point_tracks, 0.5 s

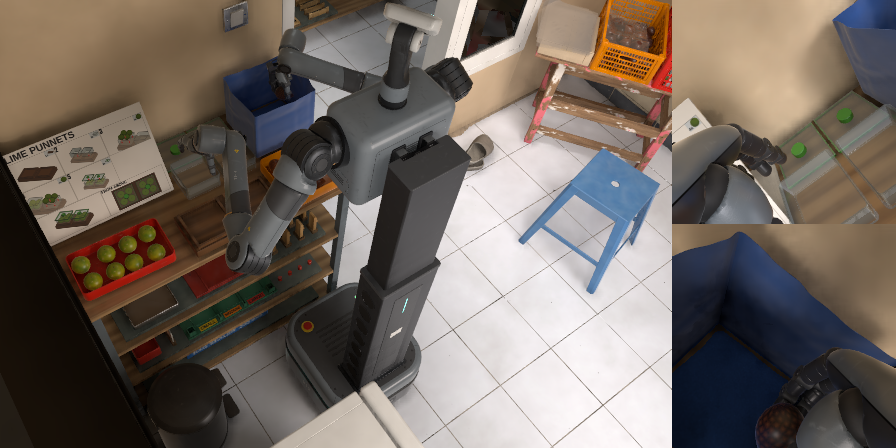R -174 -429 2190, 14 78 60, -55 -45 71, 40, tips 18 18 123, 26 74 124, 6 74 124, -14 43 56. L -395 -195 1975, -7 56 83, 59 69 -42, 96, tips 17 13 122, 29 -106 123, 6 -107 125, -18 -107 121. Base. Camera 1726, 7 -57 -82
0: (274.9, 58.0, 2.118)
1: (286.5, 95.0, 2.169)
2: (277.5, 89.4, 2.211)
3: (0.018, 0.018, 0.123)
4: (0.026, 0.074, 0.124)
5: (0.006, 0.074, 0.124)
6: (-0.014, 0.043, 0.056)
10: (197.0, 129.5, 1.876)
11: (211.2, 169.8, 1.950)
12: (191.6, 144.3, 1.999)
13: (0.017, 0.013, 0.122)
14: (0.029, -0.106, 0.123)
15: (0.006, -0.107, 0.125)
16: (-0.018, -0.107, 0.121)
base: (0.000, 0.000, 0.000)

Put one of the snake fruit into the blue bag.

0: (275.3, 83.2, 2.207)
1: (285.3, 117.4, 2.264)
2: (278.7, 113.0, 2.296)
3: (0.018, 0.029, 0.122)
4: (0.025, 0.068, 0.124)
5: (0.006, 0.067, 0.122)
6: (-0.013, 0.043, 0.056)
10: (196.9, 129.5, 1.876)
11: (211.1, 169.8, 1.950)
12: (191.5, 144.4, 1.999)
